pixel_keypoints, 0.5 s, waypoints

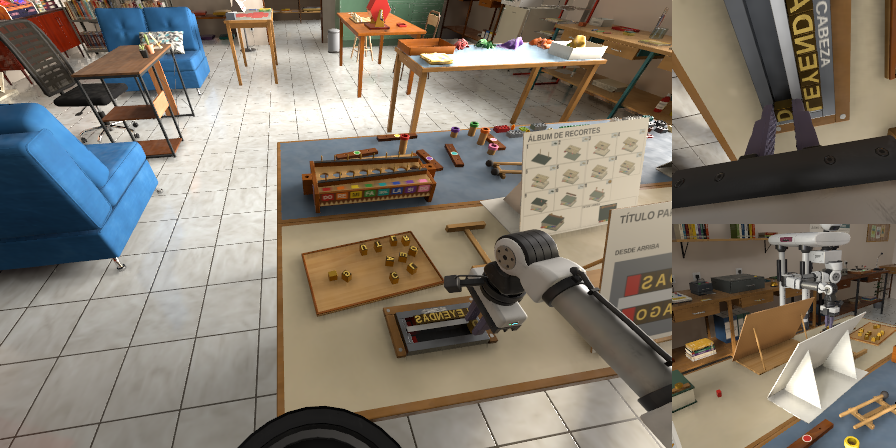R 290 206 591, 0 72 69, -15 -68 72, 20. Base. Head -8 43. Camera 601, 0 -73 -69

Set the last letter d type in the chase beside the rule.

R659603509639657520634643496 B500500500
